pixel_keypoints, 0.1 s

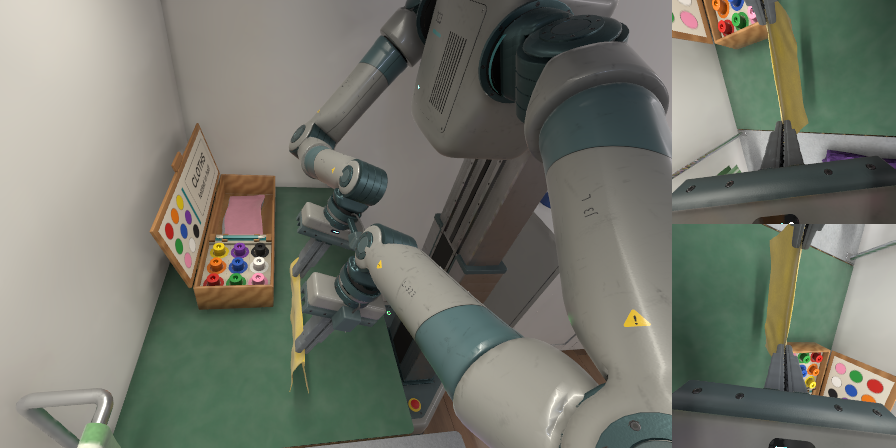R -81 103 732, -50 69 53, -86 -30 -42, 2. L -58 219 602, -50 69 53, 86 30 42, 2. Camera 1546, 12 -75 -65

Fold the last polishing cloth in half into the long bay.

R476495505454552504442547499 L483599506456657503443652499
